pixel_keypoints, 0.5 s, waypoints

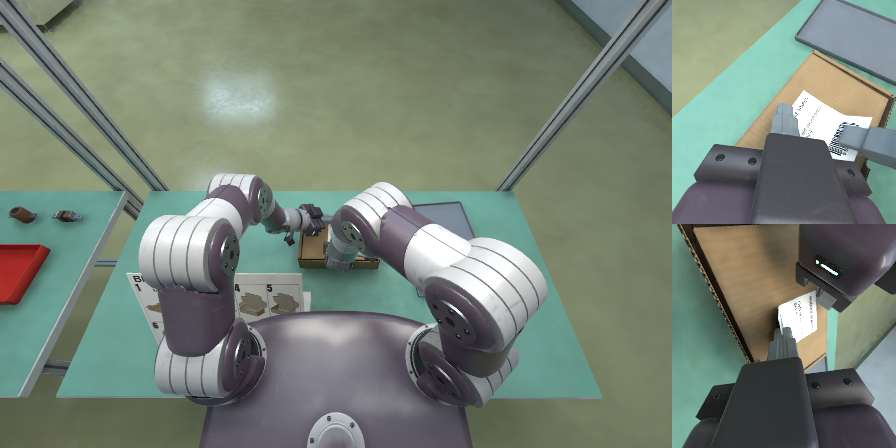R 11 63 877, 1 -7 100, 2 -100 -7, 0. L -16 -14 925, 69 -2 73, 45 79 -41, 0. Base. Head 0 58. Camera 883, 0 -53 -85

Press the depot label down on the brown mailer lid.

R503537500502534500502521499 L467495509496498508493491508 B500500500 E500499
